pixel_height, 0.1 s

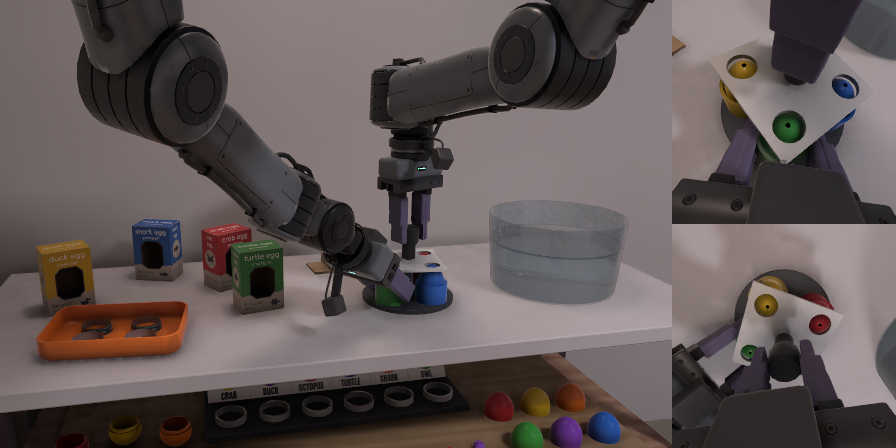R 117 261 949, 1 100 0, 82 0 57, 33. L 87 339 915, 51 64 58, 75 0 -66, 48. Base. Camera 371, 0 25 97, 100 0 0

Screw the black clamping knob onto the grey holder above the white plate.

R408234107500500500512 L390286032500500500492 B500500500
